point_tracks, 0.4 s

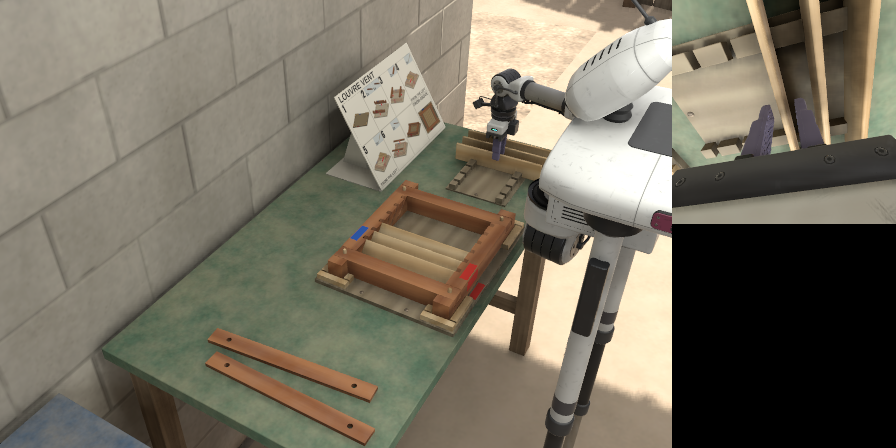R 472 -206 2077, 4 79 61, 54 -53 66, 26. Base. Camera 1171, -4 -80 -60
0: (501.6, 115.6, 2.004)
1: (494.3, 155.8, 2.062)
2: (500.5, 148.4, 2.092)
base: (0.000, 0.000, 0.000)

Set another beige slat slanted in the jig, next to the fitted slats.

0: (501.6, 115.3, 2.005)
1: (495.9, 153.7, 2.070)
2: (498.9, 150.2, 2.085)
